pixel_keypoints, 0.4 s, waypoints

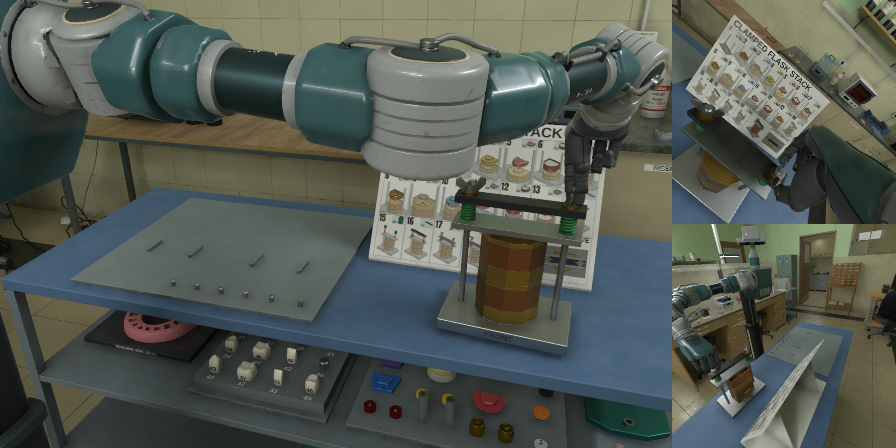R 342 -48 817, 1 91 42, 28 -40 87, 14, tips 8 26 124, 17 67 126, 6 43 74, -10 40 66, -22 39 59. Base. Camera 1397, -2 -91 -41

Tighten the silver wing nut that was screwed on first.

R748325499733451508736445491t522508499i496500500m500500500l500500500 B500500500
